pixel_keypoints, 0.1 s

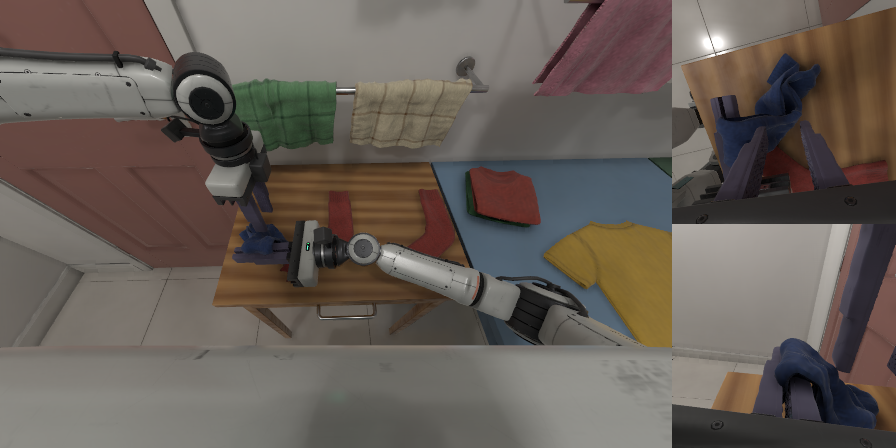R -201 66 475, -99 5 14, 3 -83 56, 4. L -156 -15 481, 0 56 83, 7 -83 56, 40. Base. Head 0 56. Camera 1327, 0 -56 -83

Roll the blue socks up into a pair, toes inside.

R459541500404550504407539496 L407423491 B500500500 E500499
